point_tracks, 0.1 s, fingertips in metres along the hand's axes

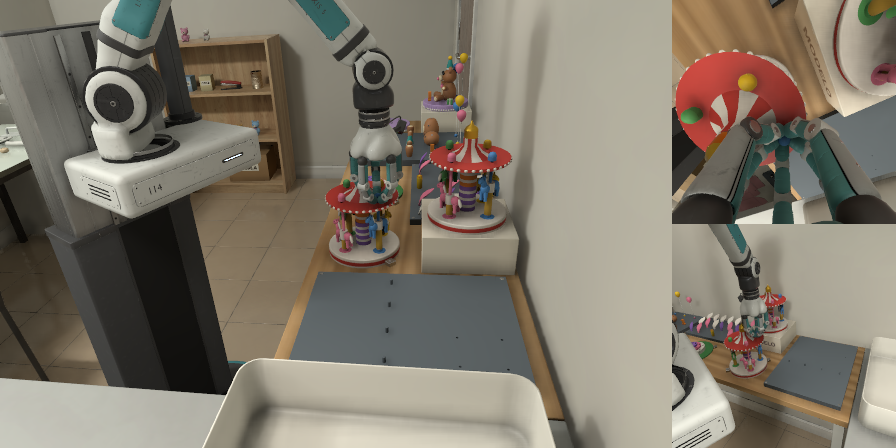R 85 -59 966, 8 88 46, -2 46 -89, 8, tips 0 -11 145, 11 -4 145, 7 10 145, -9 9 146, -12 -3 145. Base. Camera 533, -7 -88 -46
0: (374.2, 138.0, 0.911)
1: (376.2, 191.7, 0.979)
2: (377.0, 197.4, 0.953)
3 thumb: (0.000, -0.011, 0.145)
4 index: (0.011, -0.004, 0.145)
5 middle: (0.007, 0.010, 0.145)
6 ring: (-0.009, 0.009, 0.146)
7 little: (-0.012, -0.003, 0.145)
base: (0.000, 0.000, 0.000)

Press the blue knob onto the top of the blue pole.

0: (374.2, 136.5, 0.909)
1: (376.0, 190.2, 0.977)
2: (376.9, 196.2, 0.951)
3 thumb: (0.000, 0.006, 0.134)
4 index: (-0.014, 0.004, 0.126)
5 middle: (-0.008, -0.012, 0.127)
6 ring: (0.009, -0.012, 0.126)
7 little: (0.014, 0.004, 0.127)
